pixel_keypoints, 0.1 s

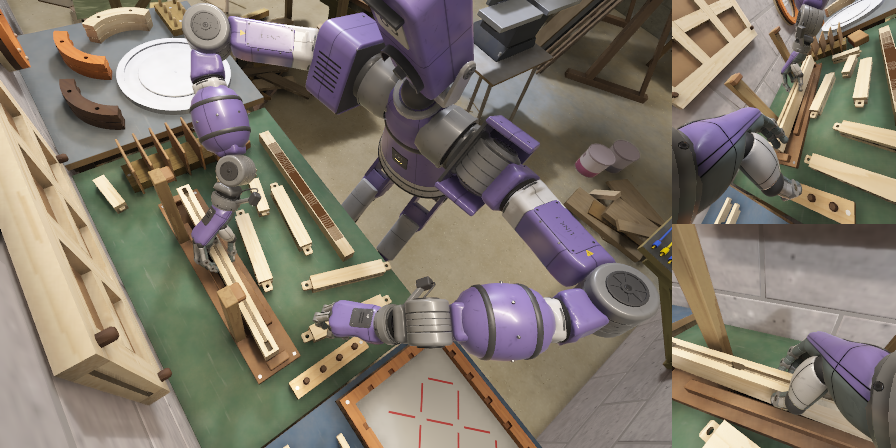R -269 89 891, 14 79 59, -81 43 -39, 26, tips 16 26 124, 24 67 125, 7 67 125, -10 44 56. L 16 206 755, -16 50 85, 96 29 1, 60, tips 15 -9 124, 23 -84 125, 6 -84 125, -10 -40 66. Base. Camera 927, 15 -50 -85

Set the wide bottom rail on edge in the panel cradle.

R369497509392553505380561512t504533487i498483494m499484493r500500500 L519624500527660500487642500t500500500i500500500m500500500r500500500
